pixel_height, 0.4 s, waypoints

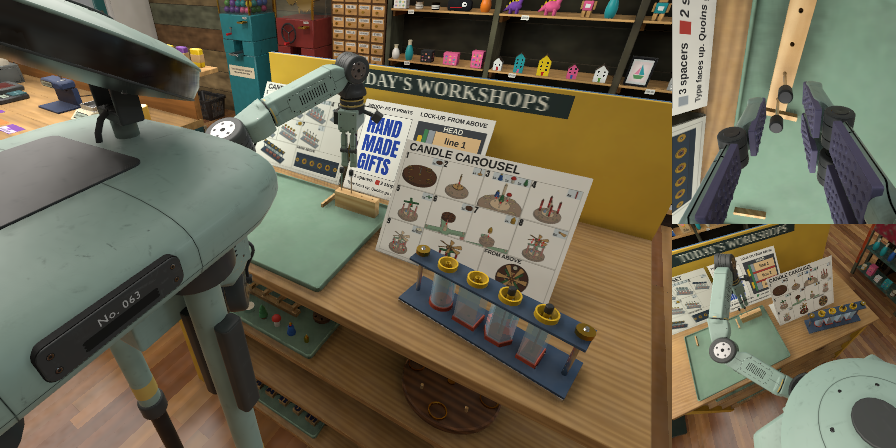R 37 475 1038, 0 100 0, -32 0 -95, 28. Base. Camera 652, -1 56 83, 100 2 0

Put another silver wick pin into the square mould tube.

R350168142500499500500
